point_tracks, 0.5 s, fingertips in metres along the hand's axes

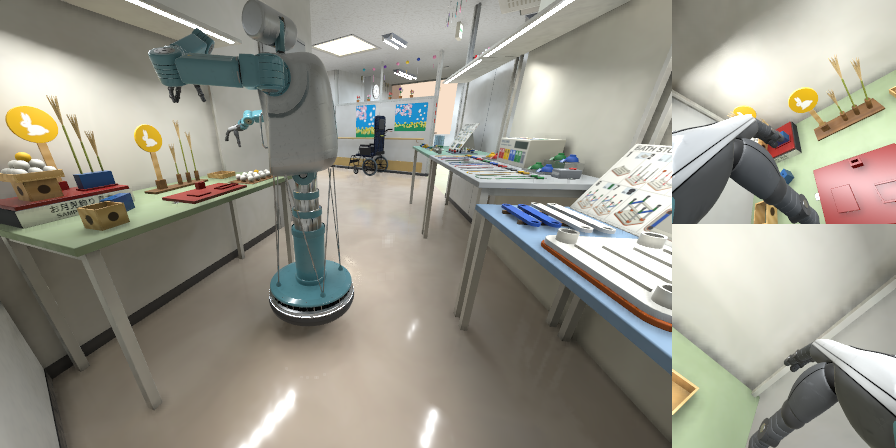R -704 -558 1663, -26 81 52, -86 -44 25, 96, tips 15 -12 123, 21 106 124, 4 106 125. L -622 -530 1033, 1 93 37, 100 -1 -1, 96, tips 15 12 123, 21 -106 124, 4 -106 125. Base. Camera 1036, -1 -93 -37
0: (232.9, 123.4, 1.601)
1: (238.6, 144.5, 1.649)
2: (225.7, 138.4, 1.678)
3 thumb: (0.015, -0.012, 0.123)
4 index: (0.021, 0.106, 0.124)
5 middle: (0.004, 0.106, 0.125)
10: (181.6, 65.3, 0.989)
11: (202.1, 98.1, 1.032)
12: (175.0, 98.5, 1.033)
13 thumb: (0.015, 0.012, 0.123)
14 index: (0.021, -0.106, 0.124)
15 middle: (0.004, -0.106, 0.125)
base: (0.000, 0.000, 0.000)

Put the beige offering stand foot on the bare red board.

0: (220.9, 134.2, 1.568)
1: (229.7, 154.5, 1.599)
2: (216.5, 152.0, 1.638)
10: (181.6, 65.5, 0.989)
11: (202.1, 98.2, 1.032)
12: (175.0, 98.7, 1.033)
